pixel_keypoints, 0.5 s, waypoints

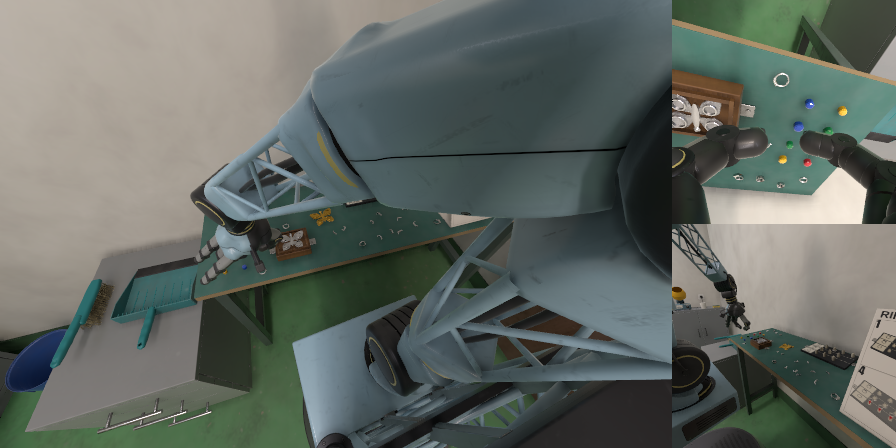R -229 77 617, -18 45 88, -87 34 -35, 28, tips 0 -27 157, 30 125 157, 0 24 160, -30 125 157. Camera 624, 0 -64 -77

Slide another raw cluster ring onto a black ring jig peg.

R405522525428549509408546534t500500500i500500500m500501500r500500500
